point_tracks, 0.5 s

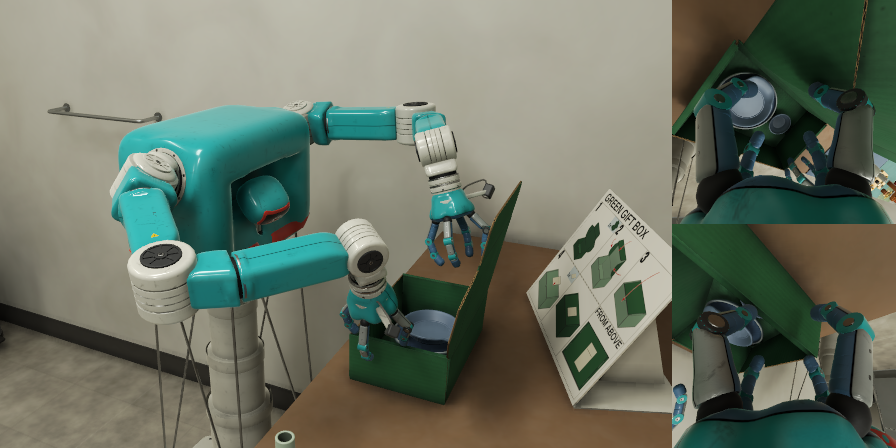R 74 193 1076, 17 73 66, -90 -15 41, 76, tips 0 -45 123, 45 0 123, 0 45 123, -45 0 123. L 241 61 1170, 25 97 5, 85 -19 -48, 73, tips 0 43 123, 44 0 123, 0 -44 123, -44 0 123. Base. Camera 1524, 0 -93 -36
0: (368.3, 287.5, 0.997)
1: (403.5, 339.3, 1.056)
2: (352.4, 326.8, 1.095)
3: (0.000, -0.045, 0.123)
4: (0.045, 0.000, 0.123)
5: (0.000, 0.045, 0.123)
6: (-0.045, 0.000, 0.123)
10: (446.5, 193.7, 1.164)
11: (485.4, 250.6, 1.147)
12: (438.6, 258.8, 1.193)
13: (0.000, 0.043, 0.123)
14: (0.044, 0.000, 0.123)
15: (0.000, -0.044, 0.123)
16: (-0.044, 0.000, 0.123)
base: (0.000, 0.000, 0.000)

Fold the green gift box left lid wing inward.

0: (369.2, 293.1, 1.000)
1: (405.2, 345.4, 1.059)
2: (350.7, 331.1, 1.100)
3: (0.000, -0.050, 0.123)
10: (449.9, 195.0, 1.161)
11: (490.3, 251.8, 1.144)
12: (440.6, 260.5, 1.191)
13: (0.000, 0.048, 0.124)
14: (0.045, 0.000, 0.123)
15: (0.000, -0.045, 0.123)
16: (-0.045, 0.000, 0.123)
